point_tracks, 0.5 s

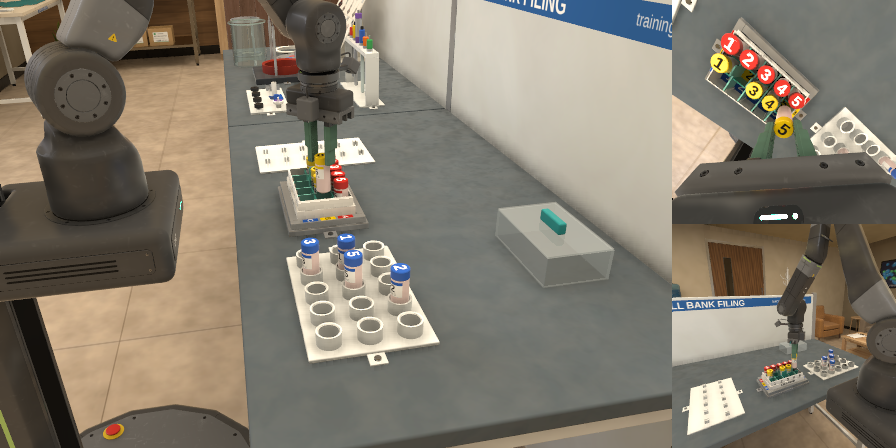R -26 -121 1042, 2 88 47, 83 25 -50, 26. Base. Camera 502, -3 -89 -46
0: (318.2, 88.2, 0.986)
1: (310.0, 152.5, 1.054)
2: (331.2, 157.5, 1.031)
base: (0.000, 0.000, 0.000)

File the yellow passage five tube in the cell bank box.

0: (319.3, 116.9, 1.008)
1: (312.3, 178.3, 1.075)
2: (330.9, 183.1, 1.054)
